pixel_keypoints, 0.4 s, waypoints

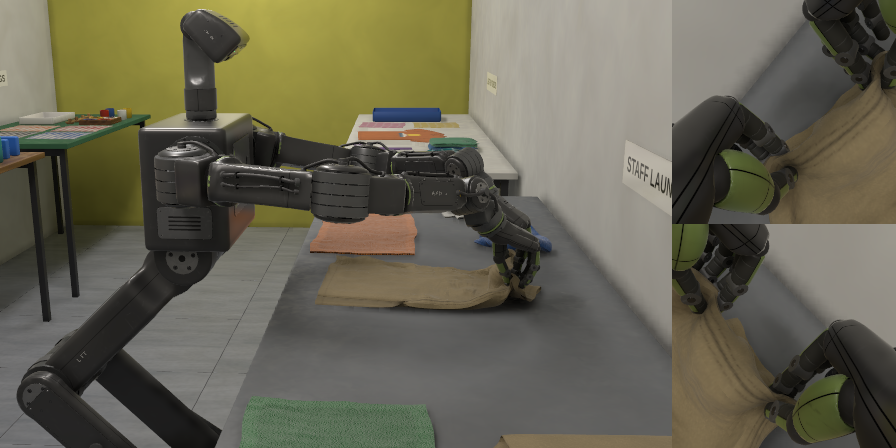R 348 105 1560, 7 92 38, 95 -18 25, 1, tips 15 35 124, 20 51 126, 6 53 127, -12 49 122, -28 48 109. L 362 77 1673, 2 98 19, -89 -7 45, 0, tips 15 -46 121, 17 -61 127, 4 -54 124, -13 -49 122, -28 -52 109. Base. Camera 539, -1 -97 -24

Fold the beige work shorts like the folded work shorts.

R686515503680599504687598503t504534484i499480491m499488493r500499499l500500500 L682487502674570502684572502t504478488i502525490m501506497r500499500l500500500 B500500500
